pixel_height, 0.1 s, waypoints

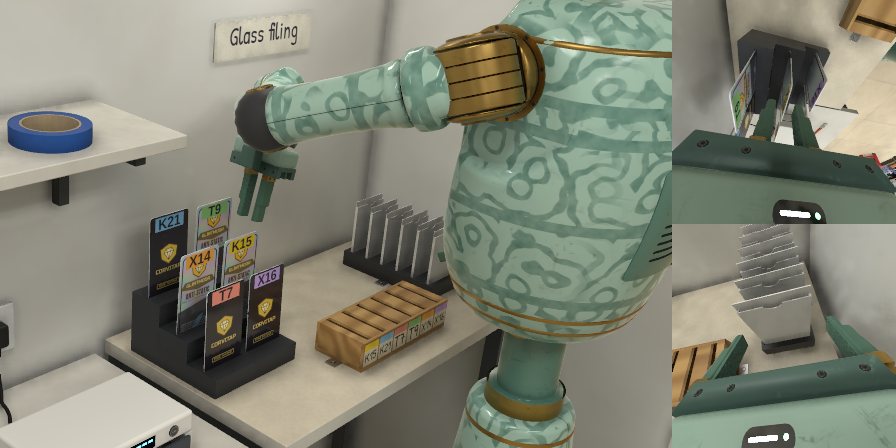R 334 765 1809, -65 54 54, 64 0 77, 110. L -84 622 1545, -16 97 -20, 77 -1 -64, 24. Base. Camera 875, 4 38 93, 99 -10 0

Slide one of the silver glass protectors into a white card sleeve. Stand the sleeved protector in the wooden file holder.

R444255085500499500500 L248233216500501500500 B500499500
